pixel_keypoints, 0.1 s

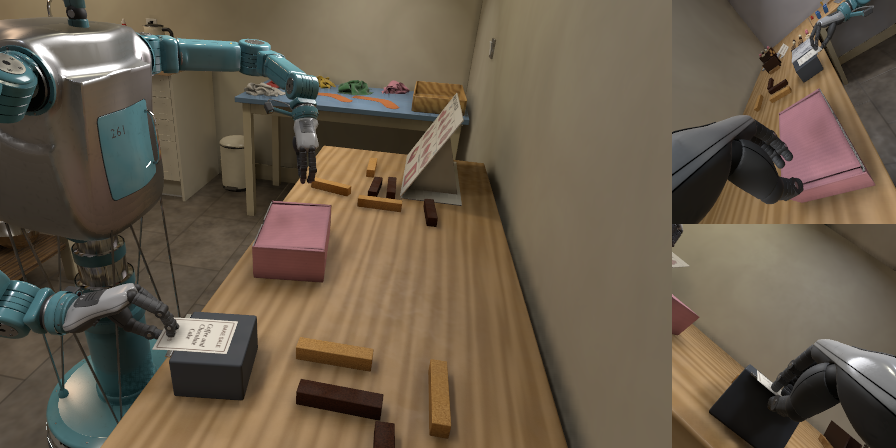R -272 169 727, 74 59 34, 68 -64 -36, 7, tips 15 34 125, 21 55 126, 4 58 125. L -82 -122 1139, -6 89 45, -29 -45 84, 26, tips 15 -26 125, 21 -67 125, 4 -67 125. Base. Camera 576, 5 -89 -46

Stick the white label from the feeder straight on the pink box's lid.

R262597500328662499334651502t500506500i500499499m500500500 L468356500465422497469430503t500500500i500501500m500500500 B500500500
